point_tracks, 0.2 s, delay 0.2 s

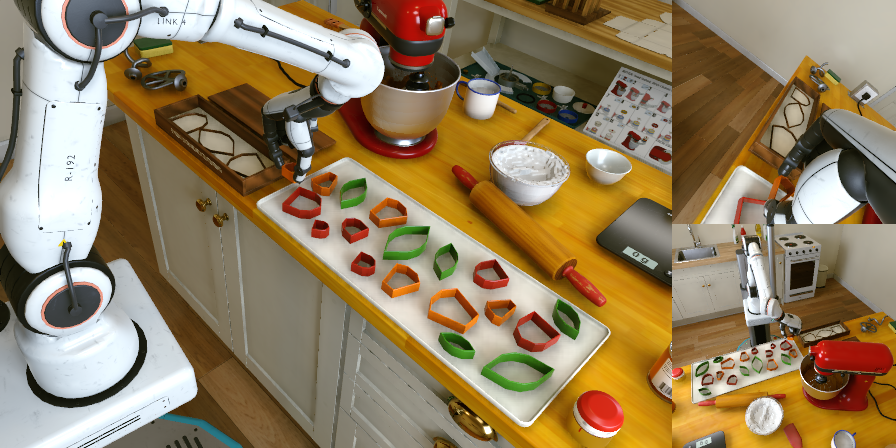R -92 -111 1087, -5 75 65, -68 -51 53, 20, tips 21 37 177, 21 93 178, 9 63 91, -14 60 82, -31 59 74. Base. Camera 1649, 6 -74 -67
0: (287.0, 110.8, 1.009)
1: (294.1, 170.4, 1.077)
2: (281.0, 161.0, 1.098)
3: (0.021, 0.037, 0.177)
4: (0.021, 0.093, 0.178)
5: (0.009, 0.063, 0.091)
6: (-0.014, 0.060, 0.082)
7: (-0.031, 0.059, 0.074)
base: (0.000, 0.000, 0.000)

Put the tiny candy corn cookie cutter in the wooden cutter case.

0: (249.4, 92.0, 1.068)
1: (256.7, 147.1, 1.142)
2: (247.3, 142.8, 1.152)
3: (0.022, 0.043, 0.176)
4: (0.022, 0.087, 0.177)
5: (0.009, 0.063, 0.092)
6: (-0.015, 0.060, 0.082)
7: (-0.030, 0.058, 0.075)
